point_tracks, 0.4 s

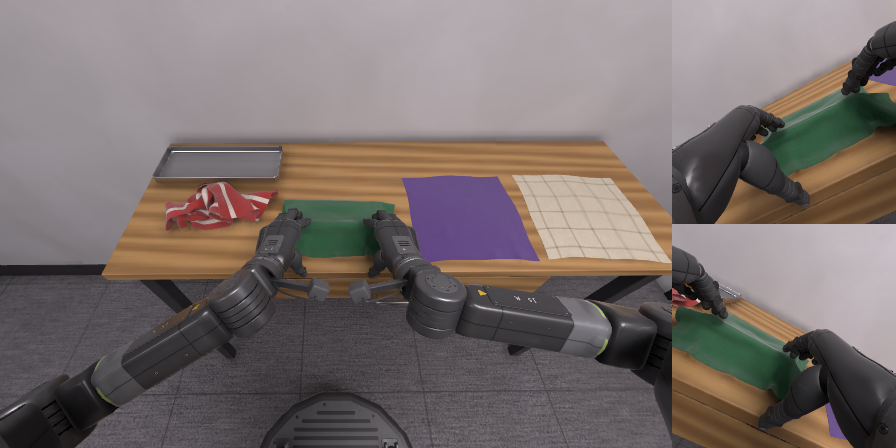R 72 46 616, -24 20 95, -2 -98 20, 94, tips 15 -9 124, 21 100 126, 3 99 127, -13 104 123, -29 98 106. L -66 45 618, 24 20 95, -1 98 -20, 96, tips 15 9 124, 21 -101 126, 4 -104 126, -14 -104 122, -29 -99 105. Base. Head 0 50. Camera 1378, 0 -61 -79
0: (395.5, 236.3, 0.502)
1: (371.4, 273.5, 0.605)
2: (368.8, 218.3, 0.627)
3: (0.015, -0.009, 0.124)
4: (0.021, 0.100, 0.126)
5: (0.003, 0.099, 0.127)
6: (-0.013, 0.104, 0.123)
7: (-0.029, 0.098, 0.106)
10: (278.5, 235.6, 0.503)
11: (301.8, 273.4, 0.606)
12: (303.7, 217.5, 0.629)
13: (0.015, 0.009, 0.124)
14: (0.021, -0.101, 0.126)
15: (0.004, -0.104, 0.126)
16: (-0.014, -0.104, 0.122)
17: (-0.029, -0.099, 0.105)
base: (0.000, 0.000, 0.000)
head: (0.000, 0.872)

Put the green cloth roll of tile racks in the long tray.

0: (395.2, 215.1, 0.489)
1: (371.8, 263.6, 0.582)
2: (367.9, 207.7, 0.617)
3: (0.015, -0.012, 0.123)
4: (0.021, 0.106, 0.124)
5: (0.004, 0.106, 0.125)
6: (-0.012, 0.107, 0.122)
7: (-0.028, 0.104, 0.102)
10: (275.5, 215.2, 0.489)
11: (298.7, 263.6, 0.582)
12: (302.0, 207.8, 0.618)
13: (0.015, 0.013, 0.123)
14: (0.021, -0.106, 0.124)
15: (0.004, -0.106, 0.125)
16: (-0.013, -0.107, 0.121)
17: (-0.028, -0.104, 0.102)
